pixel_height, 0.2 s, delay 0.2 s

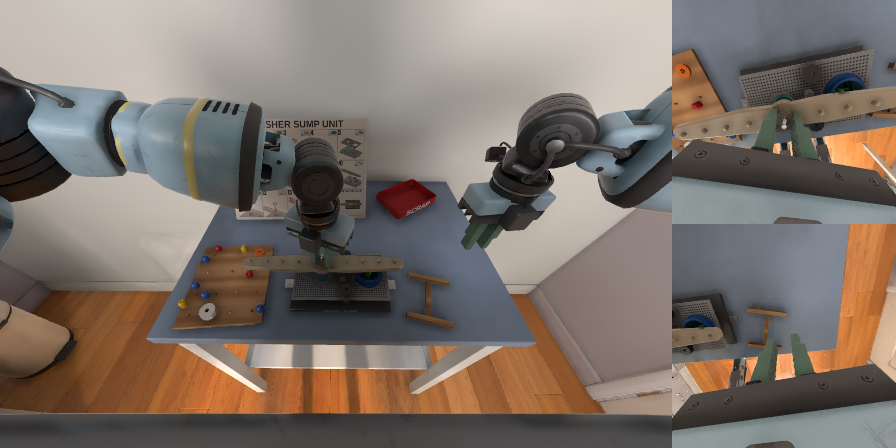R 262 325 268, 0 100 0, 99 0 11, 21. L -28 380 268, 0 100 1, 91 0 -41, 20. Base. Head 0 46. Camera 487, 0 72 69, 100 0 0

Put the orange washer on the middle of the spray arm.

R475240162 L320255114500500500515 B500500500 E500500
